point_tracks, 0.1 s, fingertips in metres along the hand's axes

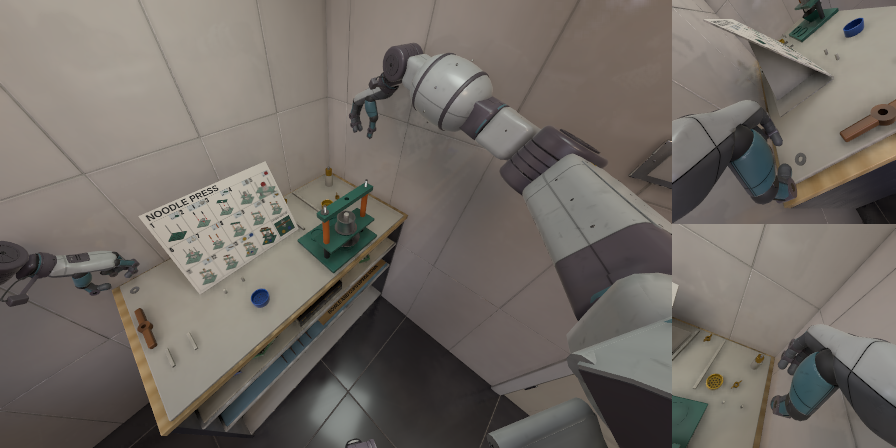R 103 -350 839, 0 70 71, -55 -60 59, 48, tips 21 23 153, 34 92 154, 10 92 155. L -695 185 726, -8 65 76, -67 53 -52, 21, tips 24 -29 134, 25 -87 135, 9 -54 93. Base. Head -15 46. Camera 1540, 0 -70 -72
0: (365.6, 93.0, 0.754)
1: (368.5, 132.2, 0.819)
2: (357.0, 125.7, 0.859)
3 thumb: (0.021, 0.023, 0.153)
4 index: (0.034, 0.092, 0.154)
5 middle: (0.010, 0.092, 0.155)
10: (91.1, 261.0, 0.635)
11: (111.1, 284.7, 0.715)
12: (126.0, 276.3, 0.737)
13 thumb: (0.024, -0.029, 0.134)
14 index: (0.025, -0.087, 0.135)
15 middle: (0.009, -0.054, 0.093)
base: (0.000, 0.000, 0.000)
head: (-0.261, 0.798)

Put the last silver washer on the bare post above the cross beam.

0: (365.8, 93.1, 0.753)
1: (368.6, 132.3, 0.819)
2: (357.0, 125.8, 0.859)
10: (91.4, 260.7, 0.644)
11: (110.4, 284.2, 0.724)
12: (125.2, 275.8, 0.746)
15 middle: (0.009, -0.054, 0.092)
